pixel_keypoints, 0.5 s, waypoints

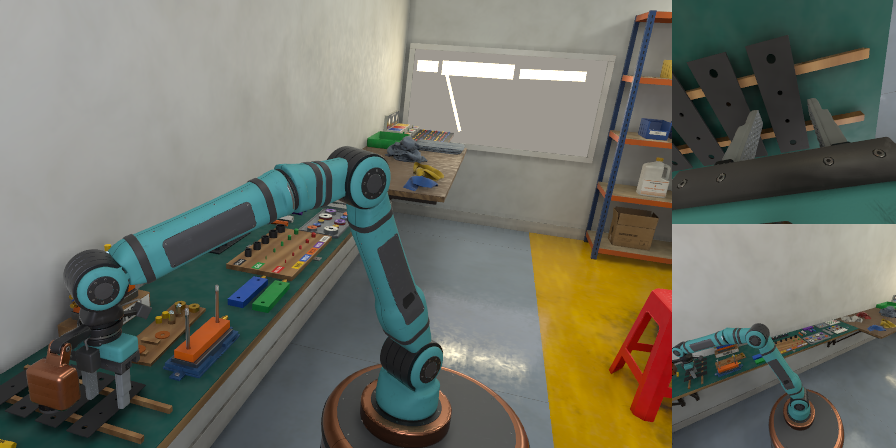R -402 302 914, -6 94 33, 95 15 -27, 56. Base. Camera 1442, 6 -94 -32

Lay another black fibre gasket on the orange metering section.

R268676505 B500500500
